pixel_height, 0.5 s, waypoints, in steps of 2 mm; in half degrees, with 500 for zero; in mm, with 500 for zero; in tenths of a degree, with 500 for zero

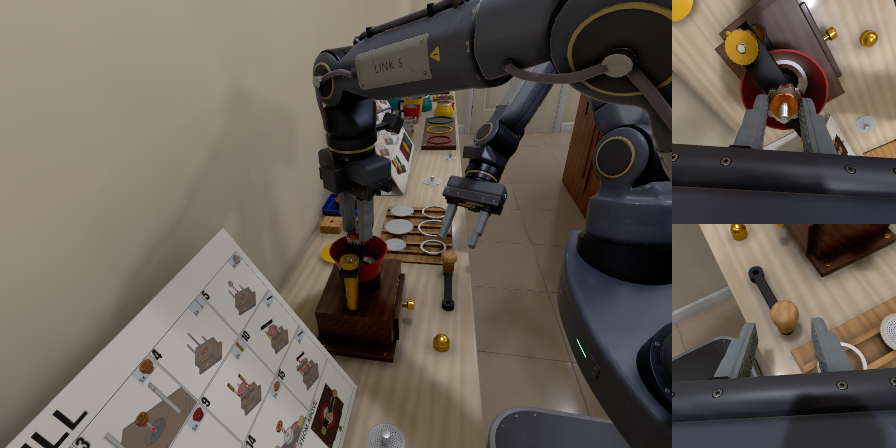R 203 415 632, -48 64 -60, -78 0 62, 50. L 5 299 506, -1 100 0, 60 0 -80, 29. Base. Camera 1285, -5 50 87, 100 9 0

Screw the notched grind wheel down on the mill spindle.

R456237435500500500500 L358238482499624499499 B500500500
